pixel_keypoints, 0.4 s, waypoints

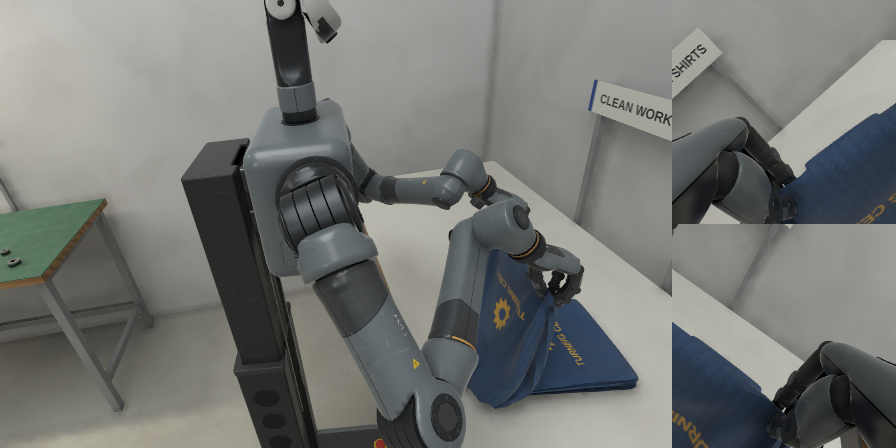R 423 134 795, 19 84 51, 98 -19 -6, 2, tips 18 34 124, 24 53 126, 6 53 125, -13 48 121. L 420 31 969, 19 84 50, -98 17 7, 5, tips 13 -32 124, 24 -53 126, 6 -54 125, -13 -50 122. Base. Camera 1655, -11 -86 -51

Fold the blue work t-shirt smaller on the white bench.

R731540519720613517727611518t501521492i499487494m500494497r500499500 L685465514679530513686528513t507478492i499512495m500508496r501502498 B500500500
